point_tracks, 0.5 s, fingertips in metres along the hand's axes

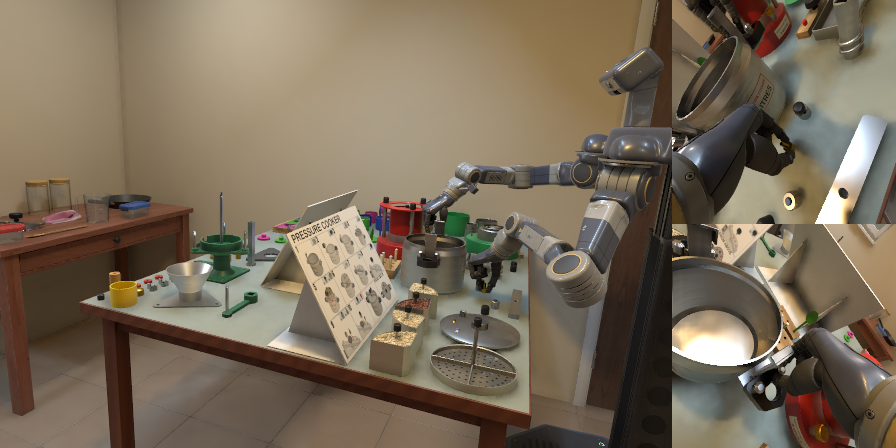R 335 33 1587, -5 98 21, -98 -1 -20, 3, tips 15 34 125, 15 60 126, 7 45 63, -10 43 56, -22 42 51. L 445 189 1381, -2 98 20, 53 18 -83, 5, tips 16 -33 123, 16 -60 125, 6 -45 62, -10 -43 56, -22 -42 51. Base. Camera 493, 4 -98 -21
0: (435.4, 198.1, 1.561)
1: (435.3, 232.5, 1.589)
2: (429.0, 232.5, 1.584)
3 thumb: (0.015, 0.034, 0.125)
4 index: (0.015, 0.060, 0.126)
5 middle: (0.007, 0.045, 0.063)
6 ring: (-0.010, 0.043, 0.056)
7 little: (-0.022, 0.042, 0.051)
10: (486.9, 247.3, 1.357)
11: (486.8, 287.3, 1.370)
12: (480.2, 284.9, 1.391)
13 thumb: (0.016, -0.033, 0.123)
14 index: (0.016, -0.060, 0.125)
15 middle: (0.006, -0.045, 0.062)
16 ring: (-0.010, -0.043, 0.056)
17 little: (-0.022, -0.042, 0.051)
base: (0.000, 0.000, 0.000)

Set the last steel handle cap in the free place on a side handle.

0: (435.5, 198.1, 1.561)
1: (436.4, 232.4, 1.590)
2: (428.0, 232.4, 1.584)
3 thumb: (0.015, 0.028, 0.125)
4 index: (0.015, 0.065, 0.126)
5 middle: (0.007, 0.043, 0.068)
6 ring: (-0.010, 0.040, 0.060)
7 little: (-0.022, 0.040, 0.055)
10: (486.9, 247.3, 1.357)
11: (486.1, 287.1, 1.372)
12: (480.8, 285.1, 1.389)
13 thumb: (0.017, -0.043, 0.120)
14 index: (0.018, -0.048, 0.121)
16 ring: (-0.010, -0.042, 0.056)
